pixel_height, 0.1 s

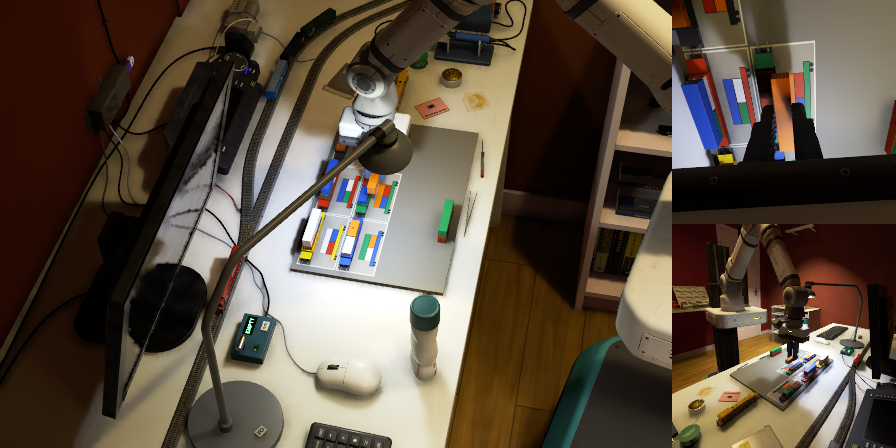R 15 1357 1325, 0 100 0, 97 0 -23, 14. Base. Camera 1421, -3 75 66, 100 4 0

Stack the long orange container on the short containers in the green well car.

R366173058500500501497
